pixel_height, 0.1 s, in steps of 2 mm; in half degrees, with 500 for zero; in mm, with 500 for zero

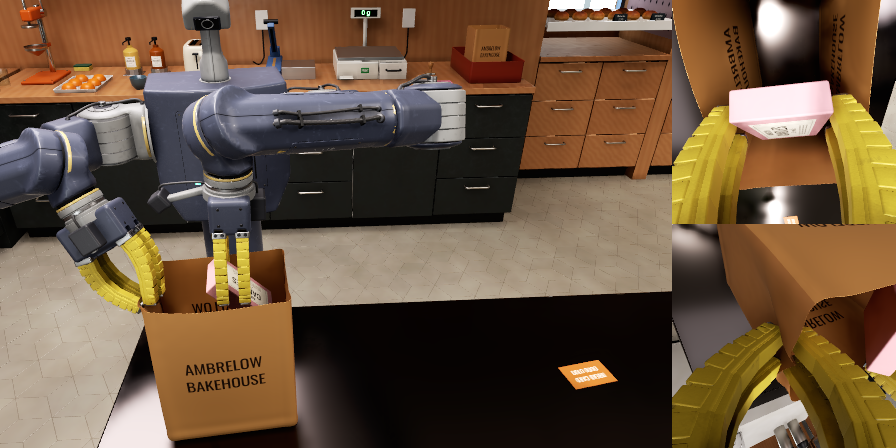R -275 481 613, 48 85 -20, 88 -47 11, 0. L -151 455 629, -5 100 -1, -17 0 99, 70. Camera 1662, 0 49 87, 100 0 0

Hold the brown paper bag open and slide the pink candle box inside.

R150301590500500500501 L236304581500500500496
